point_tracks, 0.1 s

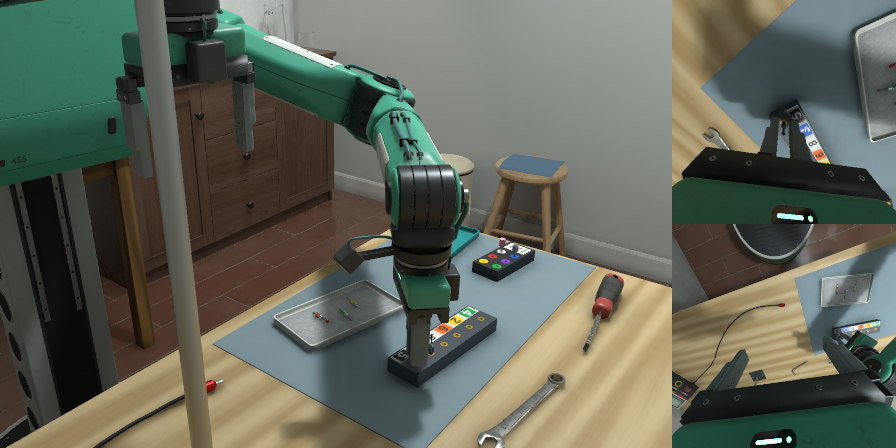R -144 -76 664, 1 91 41, 73 -28 62, 110. L 102 159 813, 1 91 41, -8 -40 91, 16. Camera 519, -1 -91 -41
0: (183.6, 29.1, 0.615)
1: (137.3, 163.9, 0.623)
2: (246.8, 137.0, 0.704)
10: (419.6, 264.4, 0.764)
11: (413.1, 340.7, 0.829)
12: (418.7, 357.2, 0.796)

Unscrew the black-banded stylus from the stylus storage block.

0: (183.5, 29.1, 0.615)
1: (137.3, 163.9, 0.623)
2: (246.8, 137.1, 0.704)
10: (419.9, 264.8, 0.763)
11: (419.8, 341.3, 0.828)
12: (411.8, 356.8, 0.798)
